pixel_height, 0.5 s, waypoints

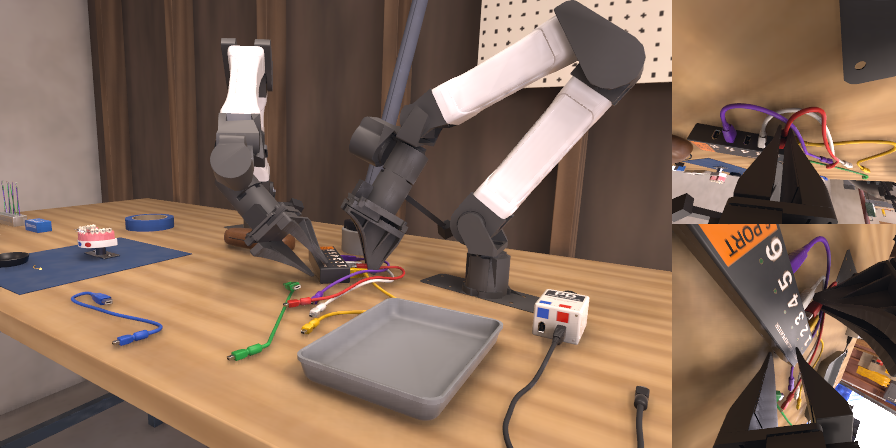R -30 200 733, 66 69 -30, 71 -70 -4, 28. L 66 208 752, -49 87 -8, 18 1 -98, 8. Camera 226, 0 18 98, 100 -2 0

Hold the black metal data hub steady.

R314263026500501500499 L372267015499501505492
